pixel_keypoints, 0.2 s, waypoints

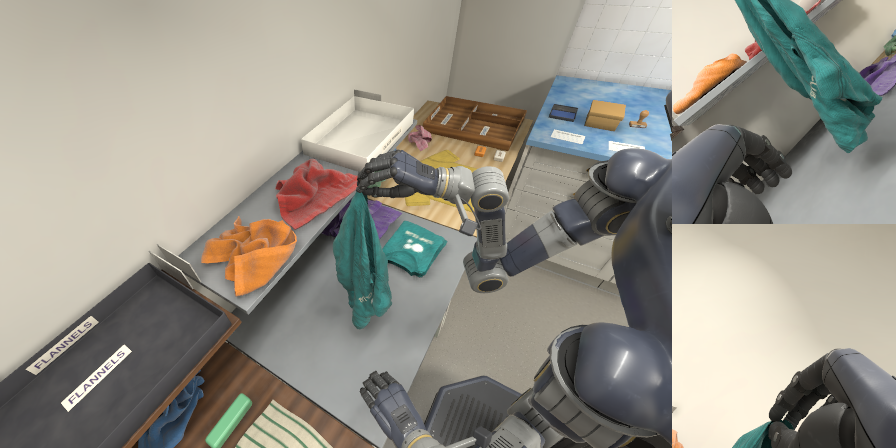R 59 -69 665, -83 23 51, -54 -55 -63, 0, tips 15 44 122, 21 58 125, 4 57 125, -13 53 122, -27 55 109. L 109 371 714, -16 30 94, 44 87 -21, 49, tips 15 -15 124, 21 -79 125, 4 -79 125, -13 -80 121, -27 -82 109. Base. Camera 978, -8 -70 -71

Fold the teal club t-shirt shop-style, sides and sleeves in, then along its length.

R582419494528454497524443500t502507497i499493498m500497498r500502500l500501500 L569772501557776502543734500t500500500i500500500r500500500l500500500 B500500500
